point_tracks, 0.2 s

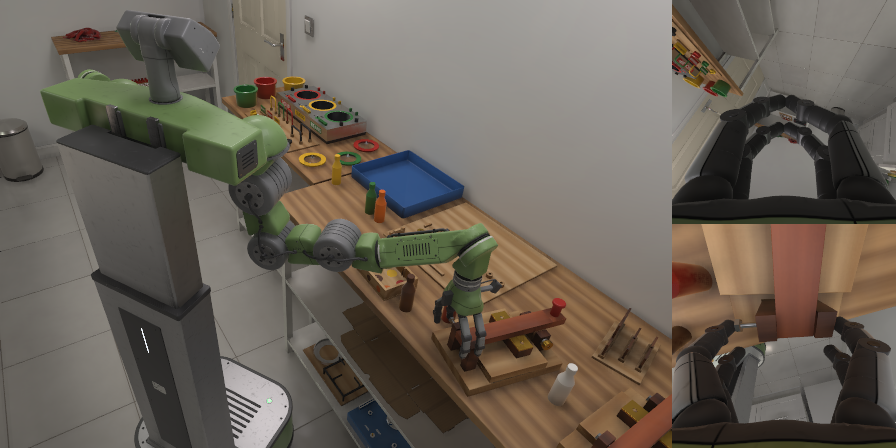R 284 257 1120, -1 85 53, 32 50 -80, 107, tips 18 -61 147, 18 62 148, -18 58 148, -18 -58 148. L -709 -361 1620, -6 15 99, -86 49 -12, 0, tips 18 8 146, 18 -5 146, -18 -6 146, -18 7 146. Base. Camera 961, 4 -80 -59
0: (463.3, 292.8, 1.057)
1: (442.2, 314.5, 1.171)
2: (470.3, 351.6, 1.069)
3: (0.018, -0.061, 0.147)
4: (0.018, 0.062, 0.148)
5: (-0.018, 0.058, 0.148)
6: (-0.018, -0.058, 0.148)
10: (112.4, 102.9, 1.501)
11: (123.9, 118.3, 1.618)
12: (129.3, 115.6, 1.621)
13: (0.018, 0.008, 0.146)
14: (0.018, -0.005, 0.146)
15: (-0.018, -0.006, 0.146)
16: (-0.018, 0.007, 0.146)
base: (0.000, 0.000, 0.000)

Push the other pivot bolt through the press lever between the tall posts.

0: (463.5, 292.9, 1.057)
1: (442.8, 315.2, 1.169)
2: (469.9, 350.9, 1.071)
3: (0.018, -0.058, 0.148)
4: (0.018, 0.056, 0.148)
5: (-0.018, 0.054, 0.148)
6: (-0.018, -0.054, 0.148)
10: (112.4, 102.9, 1.501)
11: (123.9, 118.3, 1.619)
12: (129.3, 115.7, 1.621)
13: (0.018, 0.006, 0.145)
14: (0.018, -0.002, 0.144)
15: (-0.018, -0.002, 0.145)
16: (-0.018, 0.003, 0.144)
